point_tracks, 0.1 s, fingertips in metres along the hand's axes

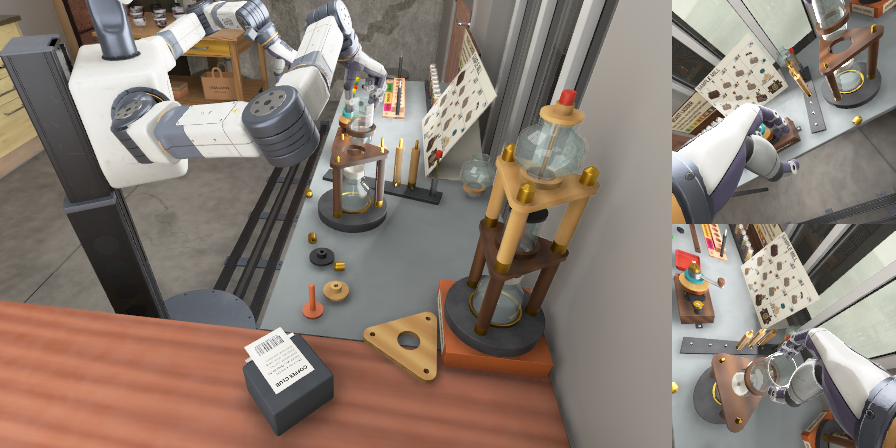R 65 -293 1003, 1 79 61, 81 -36 46, 51, tips 15 13 125, 24 80 125, 7 79 126, -10 42 56, -22 42 51. L -131 -399 1231, -2 80 60, -99 -8 7, 45, tips 15 -17 125, 24 -77 126, 6 -77 125, -10 -40 66, -21 -39 60. Base. Camera 710, 0 -79 -61
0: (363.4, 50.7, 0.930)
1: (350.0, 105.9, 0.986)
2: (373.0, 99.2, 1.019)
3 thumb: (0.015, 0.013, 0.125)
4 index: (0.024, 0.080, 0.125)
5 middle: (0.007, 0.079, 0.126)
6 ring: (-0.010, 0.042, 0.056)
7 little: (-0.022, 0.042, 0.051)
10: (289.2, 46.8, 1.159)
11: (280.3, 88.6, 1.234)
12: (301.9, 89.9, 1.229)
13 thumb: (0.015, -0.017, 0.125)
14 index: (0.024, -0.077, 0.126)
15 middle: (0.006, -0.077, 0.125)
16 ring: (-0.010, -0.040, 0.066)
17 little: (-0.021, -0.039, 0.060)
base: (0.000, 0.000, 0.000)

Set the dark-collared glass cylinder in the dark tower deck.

0: (355.5, 56.5, 0.942)
1: (345.0, 109.9, 1.002)
2: (362.8, 104.6, 1.029)
3 thumb: (0.016, 0.030, 0.123)
4 index: (0.023, 0.071, 0.124)
5 middle: (0.007, 0.071, 0.123)
6 ring: (-0.011, 0.043, 0.056)
7 little: (-0.021, 0.041, 0.052)
10: (289.3, 46.8, 1.159)
11: (280.4, 88.7, 1.234)
12: (302.0, 89.9, 1.229)
14 index: (0.024, -0.077, 0.125)
